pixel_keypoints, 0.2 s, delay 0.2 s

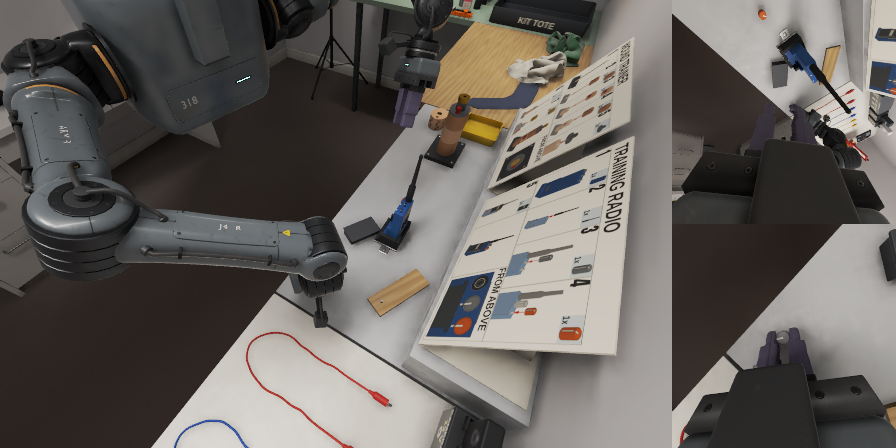R -65 123 727, -18 17 97, 93 -29 22, 15. L 152 -234 679, -16 87 47, 28 50 -82, 24. Base. Camera 673, 0 -60 -80

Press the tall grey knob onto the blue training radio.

R487550455477556466486553460
